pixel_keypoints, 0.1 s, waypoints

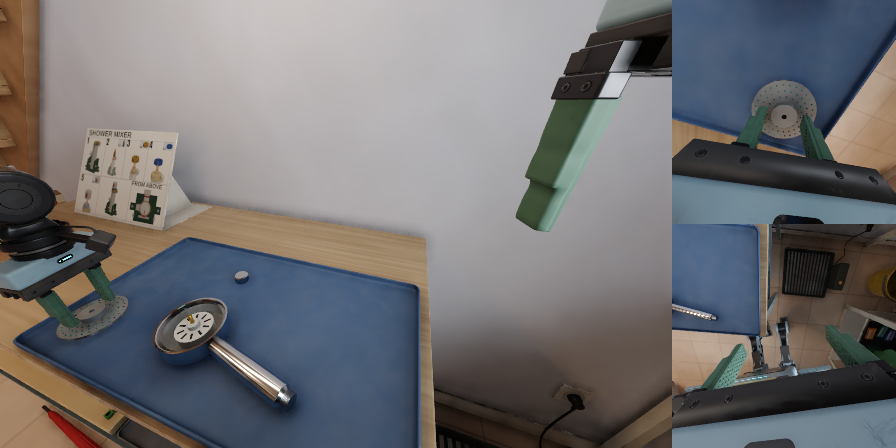R 192 -10 145, 0 88 48, 100 0 0, 110. L -435 144 394, -1 88 47, -17 46 -87, 47. Base. Camera 347, 0 -88 -48

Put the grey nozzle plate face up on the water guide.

R913101500 L215543507232649508275604507 B500499500
